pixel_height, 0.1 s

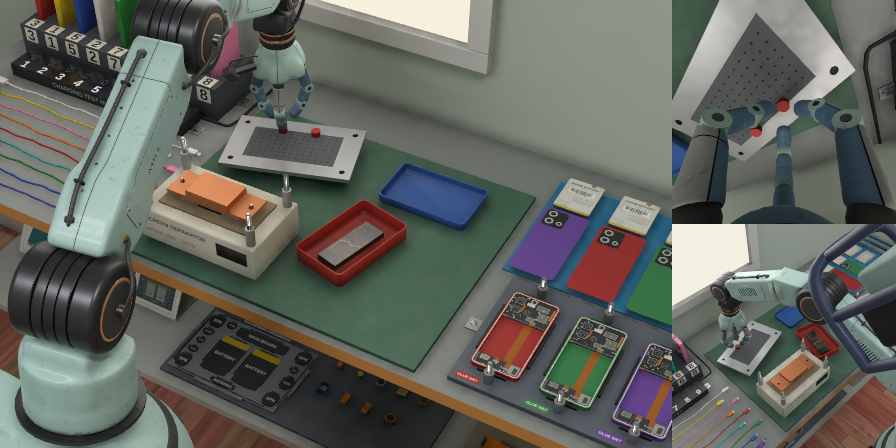R -114 1146 1584, 0 100 1, 1 -1 100, 26, tips 0 -22 146, 18 10 147, -18 10 146. Base. Camera 1222, -1 66 75, 100 2 0

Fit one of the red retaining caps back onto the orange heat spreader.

R281118067500500500501t500500500i500500500m500500500 B500500500
